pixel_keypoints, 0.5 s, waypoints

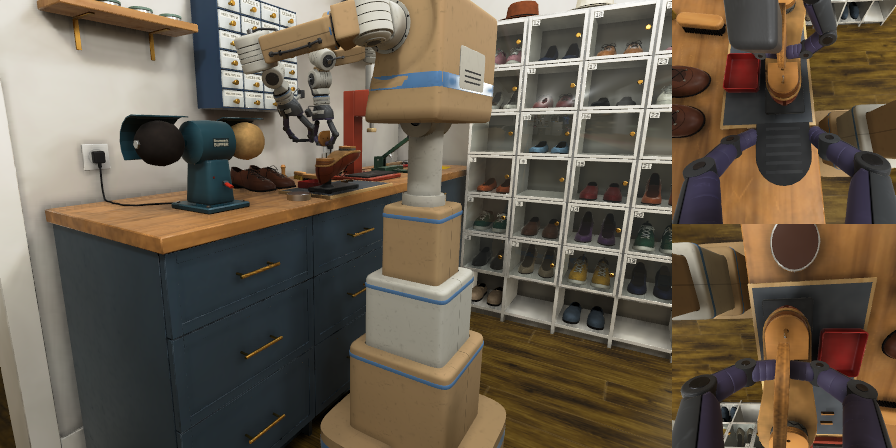R -39 -277 1524, 8 97 23, -76 -9 64, 3, tips 0 -11 128, 0 8 129. L -110 -288 1422, 34 70 63, 82 12 -57, 47, tips 0 31 146, 0 -32 146. Base. Camera 1135, 0 -98 -22

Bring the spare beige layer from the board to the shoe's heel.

R489332498491382503488383498t500507496i500489494 L452325500472372503461371497t500470489i500545479 B500500500
